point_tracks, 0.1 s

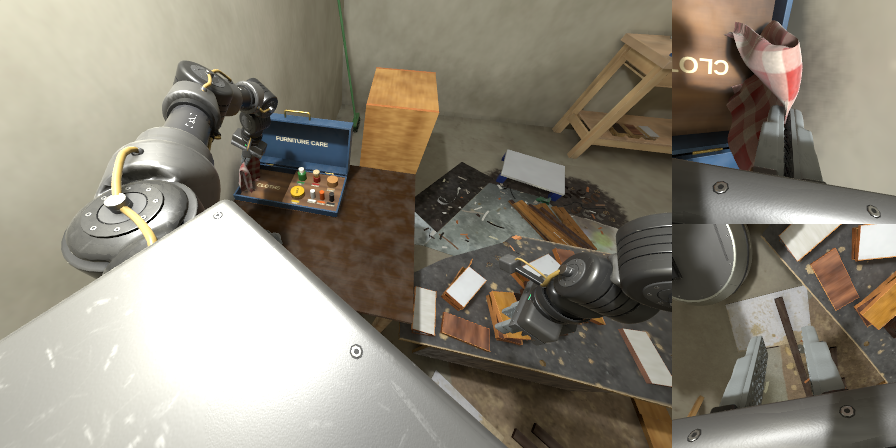R 360 203 473, 0 57 82, 68 -61 42, 31. L -358 -251 888, -47 42 78, -86 -43 -29, 3. Head 42 55. Camera 719, 0 -57 -82
0: (550.4, 303.3, 0.375)
1: (501.3, 328.8, 0.462)
2: (509.9, 309.8, 0.484)
10: (249.8, 138.1, 0.794)
11: (241.7, 158.2, 0.884)
12: (247.4, 161.2, 0.891)
head: (0.732, 0.958)

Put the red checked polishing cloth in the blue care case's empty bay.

0: (550.6, 303.4, 0.375)
1: (501.4, 328.9, 0.462)
2: (510.0, 310.0, 0.484)
10: (255.3, 140.3, 0.796)
11: (246.8, 160.2, 0.887)
12: (253.1, 163.4, 0.894)
head: (0.729, 0.959)
